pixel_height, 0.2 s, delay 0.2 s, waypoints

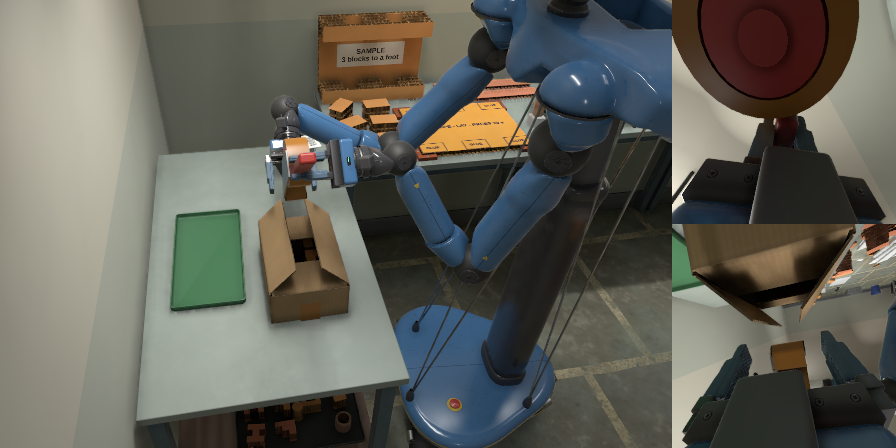R -82 835 1087, 14 44 -89, 99 0 15, 94. L -63 670 932, -98 0 -21, 15 70 -70, 26. Base. Camera 1048, 2 66 75, 100 -3 0

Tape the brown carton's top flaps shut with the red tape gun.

R292186210500500500501 L295168377501500500474 B500500500
